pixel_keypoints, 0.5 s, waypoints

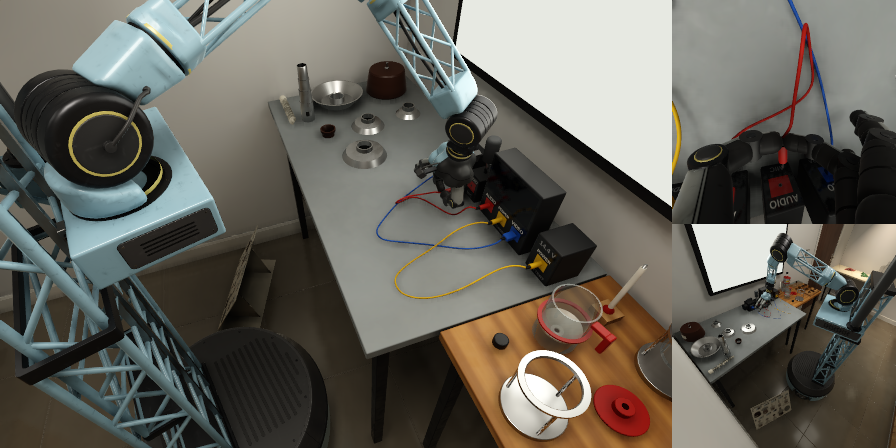R 290 -86 1051, 3 46 89, -30 -84 45, 0, tips 0 -14 158, 30 95 176, 0 9 160, -30 94 177. Base. Camera 1562, -6 -69 -72

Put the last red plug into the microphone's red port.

R629409505t500512493i500501500m500481488r500502499 B500500500
